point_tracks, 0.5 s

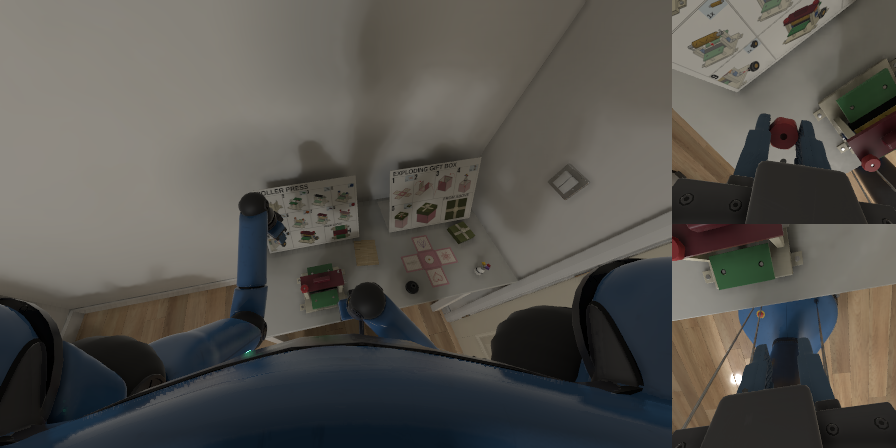R 46 265 679, -10 45 89, 98 -13 18, 28. L -208 47 817, 8 43 90, 82 49 -31, 27. Base. Camera 941, 0 -53 -85
0: (357.7, 305.3, 0.573)
1: (342.7, 312.0, 0.675)
2: (357.8, 308.8, 0.683)
10: (266.3, 221.3, 0.710)
11: (282.8, 239.1, 0.810)
12: (273.2, 232.5, 0.825)
base: (0.000, 0.000, 0.000)

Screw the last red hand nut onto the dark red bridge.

0: (375.5, 296.9, 0.613)
1: (357.5, 303.4, 0.716)
2: (375.2, 303.7, 0.721)
10: (278.9, 226.8, 0.711)
11: (290.3, 241.6, 0.816)
12: (285.0, 241.2, 0.818)
